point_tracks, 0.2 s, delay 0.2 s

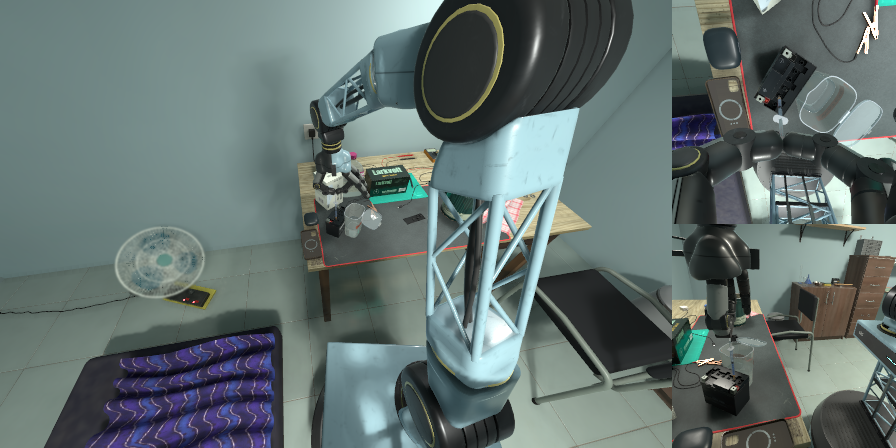R 0 -112 808, 7 66 75, 100 -9 -2, 0, tips 0 -13 157, 30 108 169, 0 9 160, -30 108 169. Base. Head 2 48. Camera 1496, 0 -67 -74
0: (332.3, 163.4, 0.718)
1: (332.1, 192.2, 0.808)
2: (337.7, 191.7, 0.808)
3: (0.000, -0.013, 0.157)
4: (0.030, 0.108, 0.169)
5: (0.000, 0.009, 0.160)
6: (-0.030, 0.108, 0.169)
base: (0.000, 0.000, 0.000)
head: (0.034, 0.839)

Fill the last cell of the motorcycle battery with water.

0: (332.5, 166.9, 0.728)
1: (332.2, 195.0, 0.818)
2: (337.7, 194.5, 0.818)
3: (0.000, -0.010, 0.155)
4: (0.030, 0.109, 0.169)
5: (0.000, 0.005, 0.159)
6: (-0.030, 0.108, 0.170)
head: (0.035, 0.839)
